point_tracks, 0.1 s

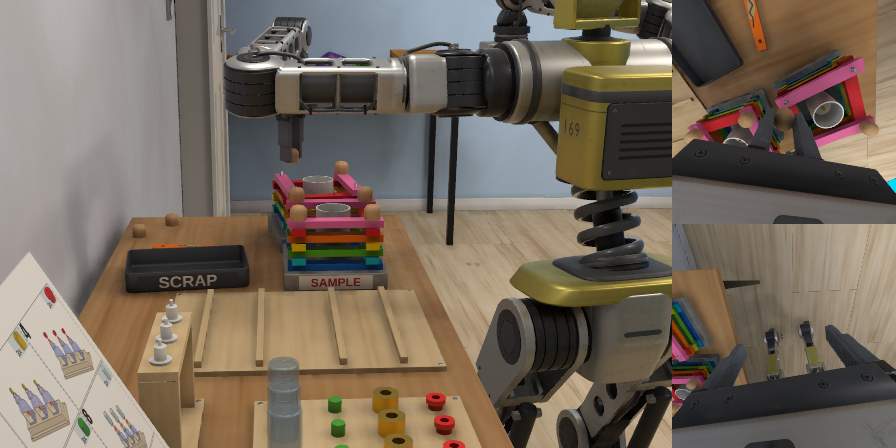R 333 -232 1768, -1 96 28, 97 -6 24, 110. L -81 -128 1638, -1 96 28, 47 -24 85, 26. Base. Camera 509, 1 -96 -28
0: (509.8, 41.3, 1.735)
1: (474.9, 104.9, 1.752)
2: (536.6, 103.0, 1.784)
10: (290.0, 85.0, 1.605)
11: (296.5, 149.6, 1.657)
12: (283.4, 154.0, 1.618)
base: (0.000, 0.000, 0.000)

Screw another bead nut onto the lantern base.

0: (509.8, 41.3, 1.734)
1: (474.9, 104.9, 1.752)
2: (536.6, 102.9, 1.784)
10: (290.8, 86.9, 1.608)
11: (293.7, 152.4, 1.650)
12: (288.0, 154.4, 1.633)
